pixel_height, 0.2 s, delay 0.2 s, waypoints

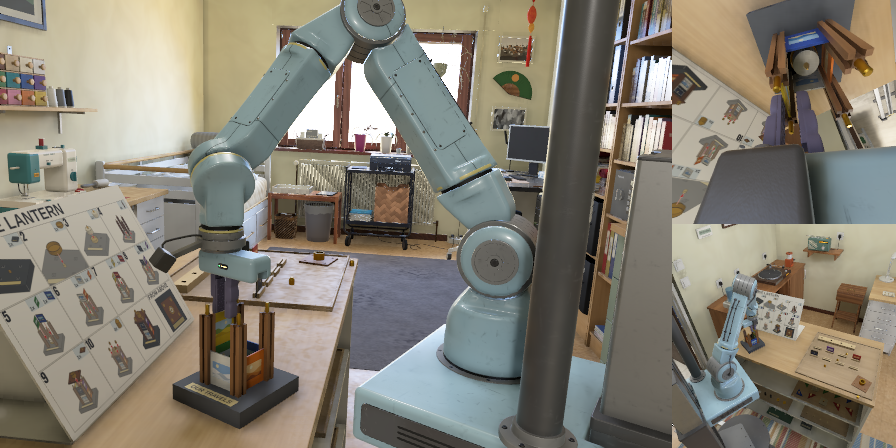R -156 282 765, 0 100 0, 84 -1 -55, 13. Base. Camera 413, 1 19 98, 100 -4 0

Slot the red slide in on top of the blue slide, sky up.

R222275170501499501503 B500500500
